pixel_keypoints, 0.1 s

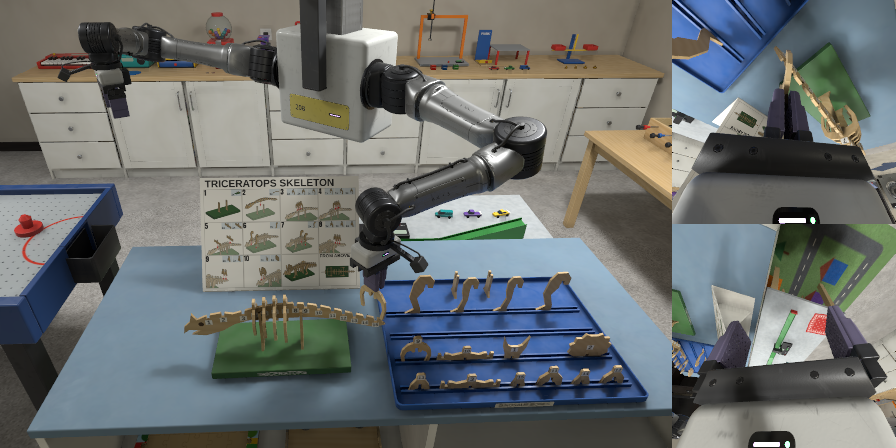R -581 -310 1221, 0 85 53, -53 -45 72, 94. L 81 122 974, 0 84 54, -76 35 -54, 5. Base. Camera 813, 0 -84 -53

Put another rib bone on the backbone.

R270255500 L513508488509582491516578485 B500500500
